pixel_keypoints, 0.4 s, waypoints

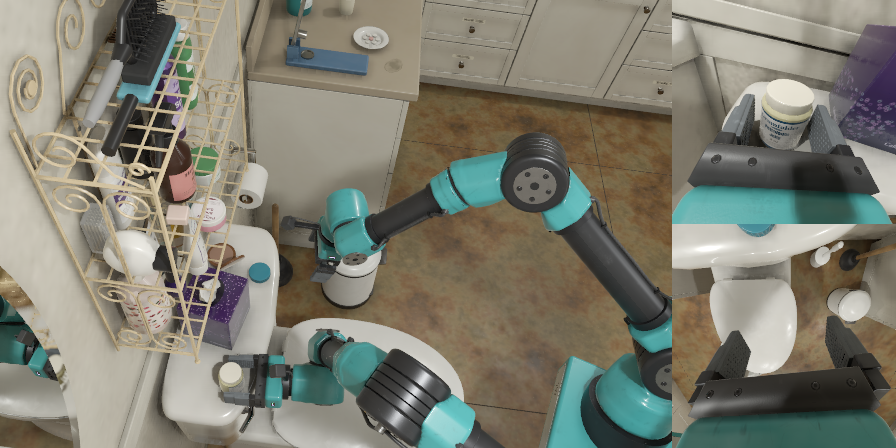R -40 77 1413, -33 53 78, -5 -84 55, 94. L -211 316 1260, -100 -6 -5, 2 -81 59, 66. Camera 1560, 8 -59 -81

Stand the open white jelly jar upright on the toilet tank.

R499508500 L476734496420692501415767491
